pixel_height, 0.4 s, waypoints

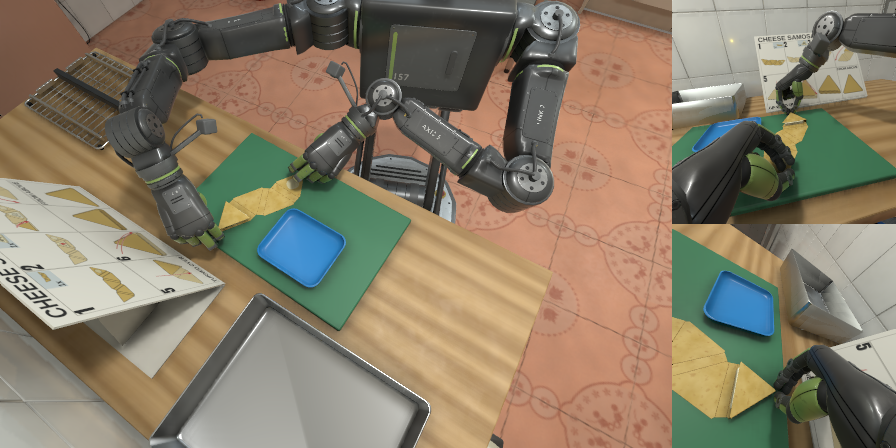R -262 606 291, 0 100 0, 50 0 -86, 1, tips 15 39 123, 23 55 124, 6 56 124, -10 41 61, -21 40 55. L -102 603 436, -62 79 6, 43 27 86, 2, tips 15 -38 123, 24 -55 124, 6 -55 124, -10 -41 61, -22 -40 55. Base. Camera 632, -3 89 45, 100 4 0

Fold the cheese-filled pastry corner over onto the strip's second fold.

R211230027501503500501t500499500i500499501m500501500r500499500l500500500 L298170025500500499501t500500500i500500501m500500500r500500500l500501501 B500500500
